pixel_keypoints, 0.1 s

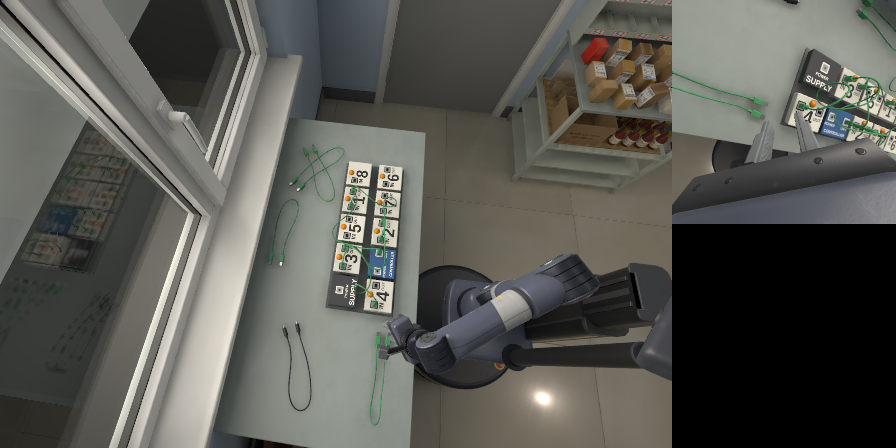R 153 301 937, -28 10 96, -46 -89 -4, 32. Base. Camera 1935, -1 -38 -93

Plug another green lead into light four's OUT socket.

R566694497556680503545659500
